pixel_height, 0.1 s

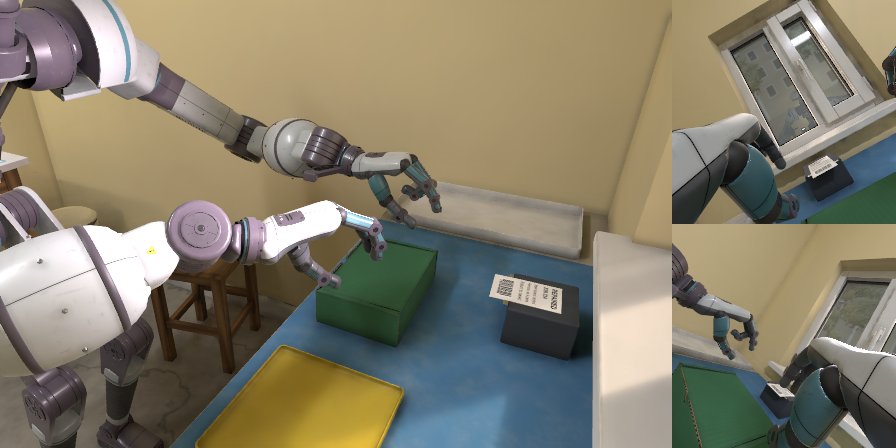R 26 399 631, 58 78 23, 75 -63 23, 58, tips 21 18 153, 30 97 155, 6 97 155. L 170 399 818, 58 72 -39, -65 70 31, 25, tips 22 -27 153, 22 -90 155, 8 -55 93. Base. Camera 554, 0 46 89, 100 -1 0

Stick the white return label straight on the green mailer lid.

R352265162498490496501t500500500i500500500m500500500 L433221151496493498497t500497500i500505500m500500500 B500500500
